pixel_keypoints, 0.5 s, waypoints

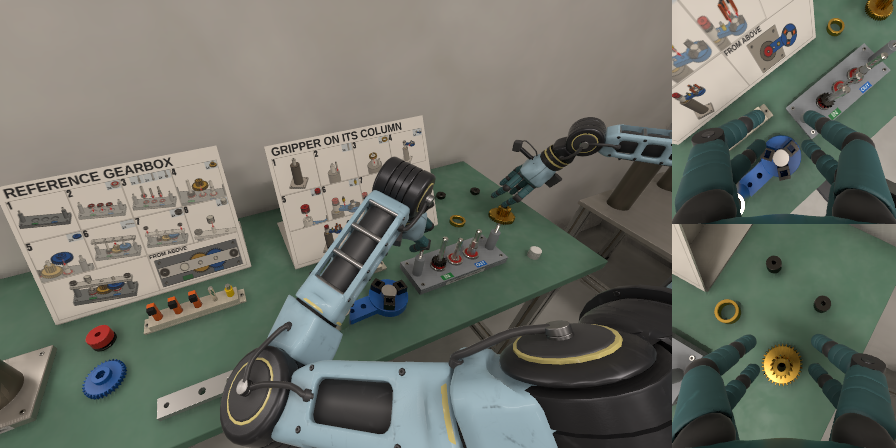R 468 -87 853, -36 47 81, 62 -53 58, 56, tips 19 -36 131, 19 36 131, -19 36 131, -19 -36 131. L 134 26 633, 18 35 92, 95 19 -26, 39, tips 19 28 131, 19 -28 131, -19 -28 131, -19 28 131. Base. Camera 588, -3 -75 -66

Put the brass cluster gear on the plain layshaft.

R702426519661470526666457507t500516498i500478496m500478496r500522496 L565484500580521499548512502i500500500m500500501r500500500 B500500500
